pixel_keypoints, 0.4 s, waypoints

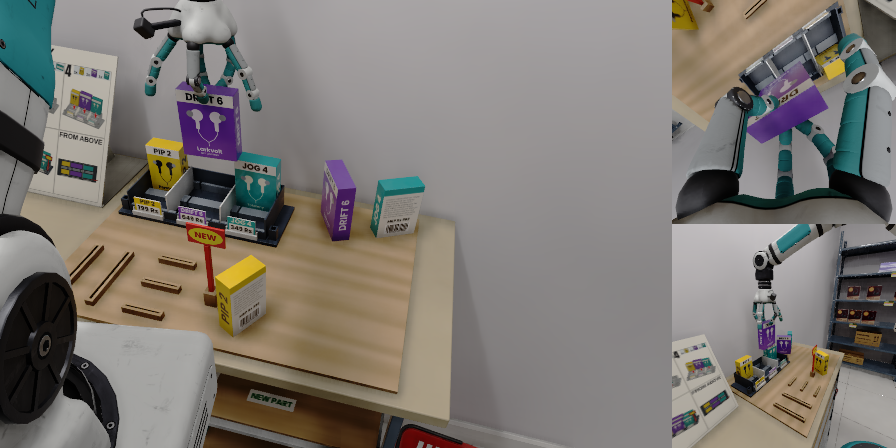R -218 -228 819, -9 78 63, 14 -61 78, 30, tips 0 -24 146, 89 -29 145, 12 19 145, -11 19 145, -91 -30 144. Base. Camera 637, 9 -77 -63

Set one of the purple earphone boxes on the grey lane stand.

R360180550362290554370279538t500531478i500500500m494474486r505474486l502501501 B500500500
